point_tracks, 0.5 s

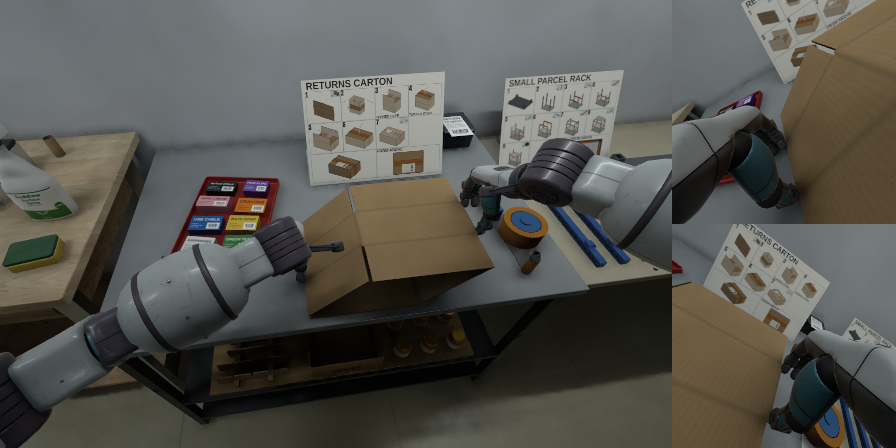R 321 -24 767, 1 65 76, -5 -76 65, 63, tips 21 16 153, 30 100 154, 5 100 154. L -92 95 816, 4 66 75, 24 73 -64, 63, tips 20 -17 154, 30 -100 154, 6 -100 154. Base. Head -8 49. Camera 755, 0 -66 -75
0: (492.3, 173.2, 0.676)
1: (479.9, 226.5, 0.740)
2: (468.4, 199.9, 0.794)
3: (0.021, 0.016, 0.153)
4: (0.030, 0.100, 0.154)
5: (0.005, 0.100, 0.154)
10: (290.9, 230.6, 0.726)
11: (300.5, 275.7, 0.790)
12: (294.8, 248.7, 0.843)
13: (0.020, -0.017, 0.154)
14: (0.030, -0.100, 0.154)
15: (0.006, -0.100, 0.154)
base: (0.000, 0.000, 0.000)
head: (-0.131, 0.847)

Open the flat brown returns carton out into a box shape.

0: (459.0, 161.7, 0.640)
1: (448.9, 218.9, 0.704)
2: (438.8, 191.9, 0.757)
3: (0.027, 0.016, 0.153)
4: (0.032, 0.098, 0.154)
10: (266.5, 236.4, 0.727)
11: (298.5, 275.0, 0.785)
12: (293.4, 248.6, 0.840)
13: (0.028, -0.017, 0.154)
14: (0.032, -0.100, 0.155)
15: (0.006, -0.099, 0.154)
